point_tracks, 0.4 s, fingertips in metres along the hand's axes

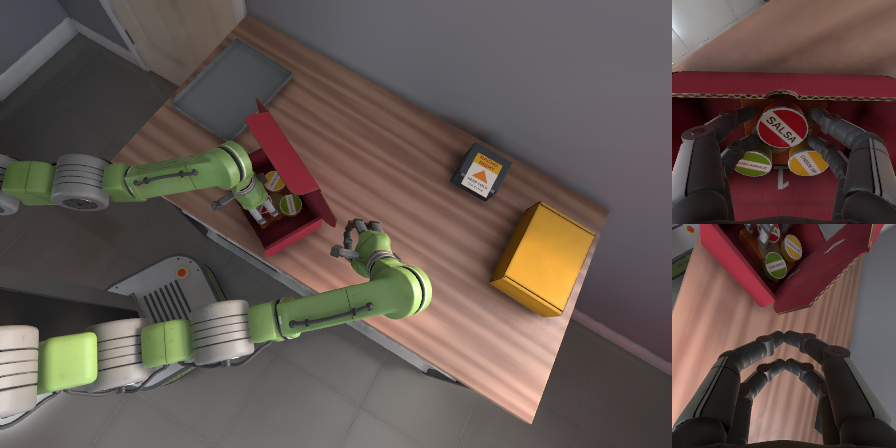R 45 22 808, -24 -35 91, 24 -93 -29, 0, tips 19 -6 146, 18 7 146, -18 8 146, -18 -5 146. L -200 -56 950, 5 23 97, -53 -82 22, 62, tips 18 38 147, 18 -39 146, -18 -39 146, -18 38 146. Base. Camera 947, 7 -31 -95
0: (373.0, 255.7, 0.700)
1: (353.7, 236.9, 0.811)
2: (356.0, 228.7, 0.806)
3 thumb: (0.019, -0.006, 0.146)
4 index: (0.018, 0.007, 0.146)
5 middle: (-0.018, 0.008, 0.146)
6 ring: (-0.018, -0.005, 0.146)
10: (246.0, 186.7, 0.834)
11: (251.9, 189.3, 0.959)
12: (266.9, 214.2, 0.941)
13 thumb: (0.018, 0.038, 0.147)
14 index: (0.018, -0.039, 0.146)
15 middle: (-0.018, -0.039, 0.146)
16 ring: (-0.018, 0.038, 0.146)
base: (0.000, 0.000, 0.000)

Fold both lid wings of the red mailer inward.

0: (372.7, 255.8, 0.699)
1: (353.5, 237.0, 0.811)
2: (355.9, 228.9, 0.805)
3 thumb: (0.019, -0.003, 0.145)
4 index: (0.018, 0.004, 0.144)
5 middle: (-0.018, 0.005, 0.145)
6 ring: (-0.018, -0.001, 0.144)
10: (226.5, 162.1, 0.766)
11: (236.2, 174.7, 0.891)
12: (252.9, 196.3, 0.869)
13 thumb: (0.018, 0.033, 0.147)
14 index: (0.018, -0.034, 0.147)
15 middle: (-0.018, -0.034, 0.147)
16 ring: (-0.018, 0.033, 0.147)
